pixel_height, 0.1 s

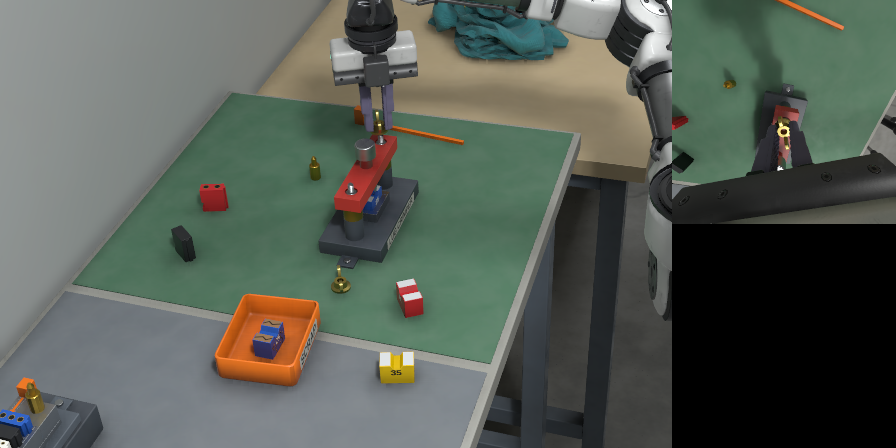R -6 802 1320, 1 100 0, 100 -1 8, 15. Base. Camera 932, -5 59 80, 100 8 0

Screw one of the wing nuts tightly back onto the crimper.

R378126119499500501485 B500500500
